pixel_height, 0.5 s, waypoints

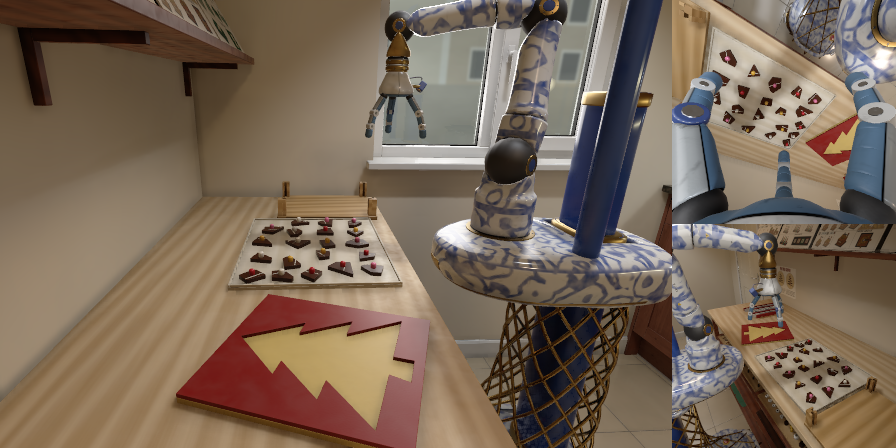R 155 104 1090, 0 100 0, 4 0 -100, 142, tips 0 -80 147, 69 40 147, -69 40 147. Base. Camera 435, 1 32 95, 100 -2 0

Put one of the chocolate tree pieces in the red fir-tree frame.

R366166235499553500464t500517500i481489500m519489500 B500500500
